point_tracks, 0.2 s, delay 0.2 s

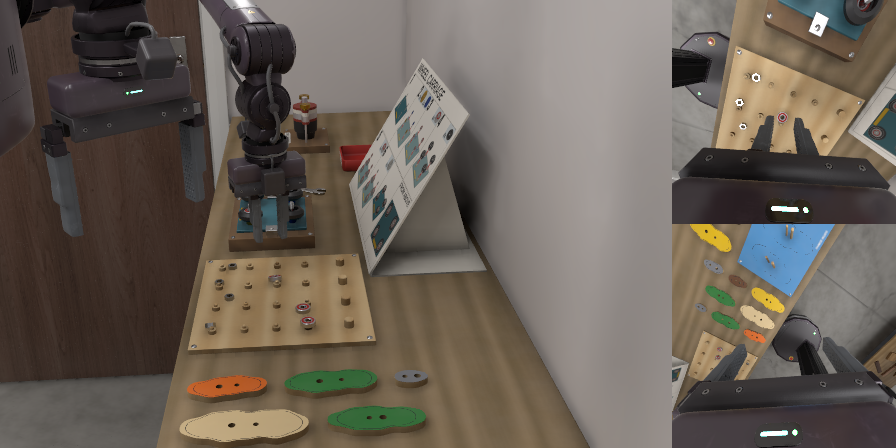R -181 -19 711, 2 92 39, -77 27 -59, 110. L -103 12 1228, 2 92 40, 94 -15 30, 29. Base. Camera 571, -2 -92 -39
0: (118.2, 70.3, 0.664)
1: (197.3, 185.1, 0.749)
2: (65.8, 221.0, 0.673)
10: (265.1, 158.0, 1.180)
11: (284.1, 228.3, 1.235)
12: (254.2, 233.1, 1.220)
base: (0.000, 0.000, 0.000)

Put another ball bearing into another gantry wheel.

0: (118.4, 70.9, 0.664)
1: (197.5, 185.7, 0.749)
2: (65.9, 221.6, 0.672)
10: (268.9, 185.7, 1.177)
11: (288.4, 255.5, 1.230)
12: (258.0, 259.9, 1.218)
